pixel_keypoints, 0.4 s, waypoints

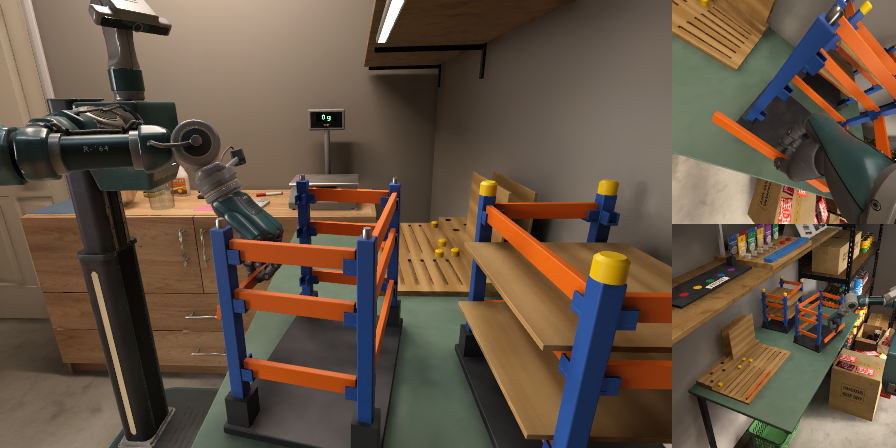R -134 80 626, -12 93 34, 96 19 -18, 3, tips 15 39 125, 23 57 126, 6 56 125, -11 43 56, -22 42 51. Base. Camera 400, -2 -95 -31

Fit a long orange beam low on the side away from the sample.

R434487395422593404433597405t502520492i498490496m499490495r500500500l500500500 B500500500
